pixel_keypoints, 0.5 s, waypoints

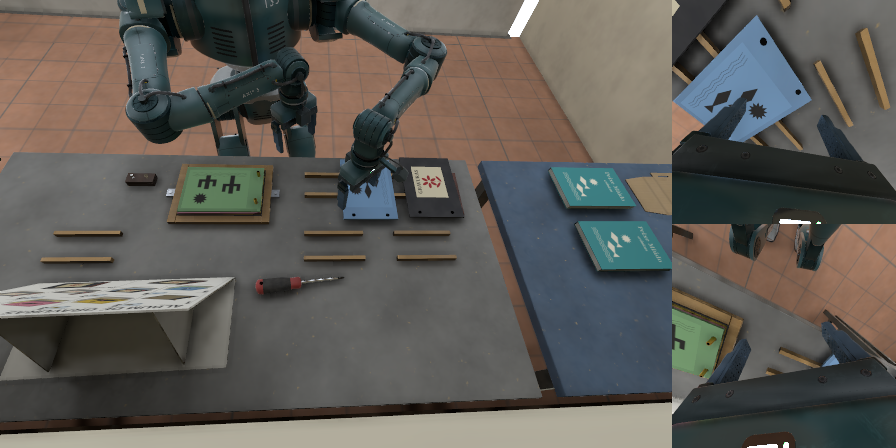R -109 -234 882, -6 53 85, 73 -56 40, 100. L 54 -79 803, -8 50 86, -73 56 -40, 100. Base. Camera 1583, 7 -52 -85

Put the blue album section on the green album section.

R457316500 L528403500 B493558444
